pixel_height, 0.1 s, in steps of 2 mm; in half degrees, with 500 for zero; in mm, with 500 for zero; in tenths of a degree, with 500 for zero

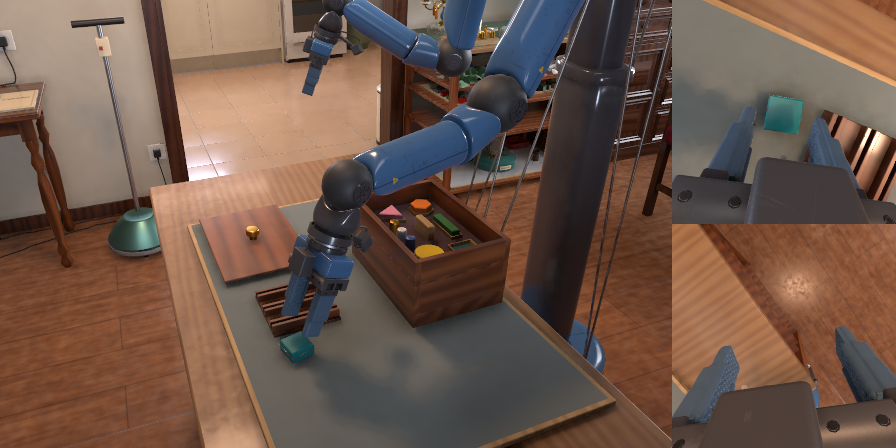R -76 449 1538, -34 94 3, 9 0 100, 94. L -66 580 724, -33 91 -23, -56 0 83, 52. Base. Camera 1436, -1 50 87, 100 2 0

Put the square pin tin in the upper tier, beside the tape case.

R310083493 L297326420 B500500500
